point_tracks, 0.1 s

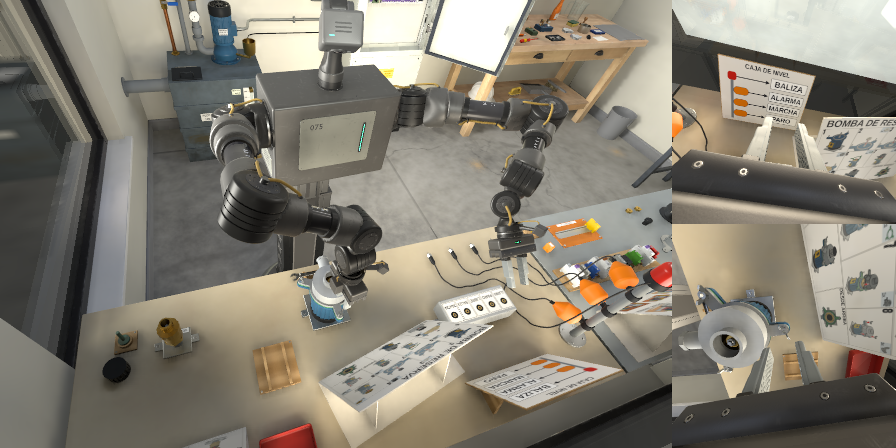R 21 202 940, -11 64 76, 44 71 -54, 32. L 484 153 925, 16 99 -1, -95 15 -26, 32. Base. Camera 1082, 11 -64 -76
0: (348.8, 273.9, 0.849)
1: (338.4, 289.7, 0.954)
2: (347.2, 305.6, 0.926)
10: (509.3, 236.1, 0.925)
11: (508.4, 282.5, 0.918)
12: (524.4, 278.7, 0.931)
base: (0.000, 0.000, 0.000)

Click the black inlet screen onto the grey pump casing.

0: (348.9, 274.2, 0.849)
1: (338.5, 289.9, 0.954)
2: (347.3, 305.8, 0.926)
10: (509.4, 236.3, 0.925)
11: (508.6, 282.7, 0.918)
12: (524.5, 278.9, 0.931)
base: (0.000, 0.000, -0.011)
